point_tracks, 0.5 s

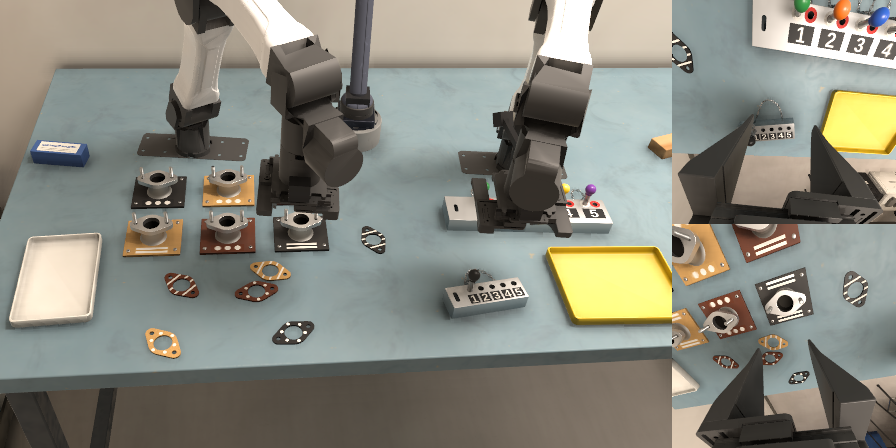R -59 -33 1031, -10 72 69, 100 6 8, 60. L 254 -12 1028, -4 70 72, 100 5 0, 75. Camera 793, 6 -73 -68
0: (300.9, 136.8, 0.948)
1: (269.0, 199.4, 1.028)
2: (322.4, 202.8, 1.034)
10: (524.1, 153.1, 0.942)
11: (536.9, 216.6, 1.028)
12: (473.4, 213.2, 1.028)

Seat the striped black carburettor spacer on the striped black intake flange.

0: (324.6, 145.8, 0.994)
1: (295.9, 218.1, 1.050)
2: (347.2, 214.7, 1.065)
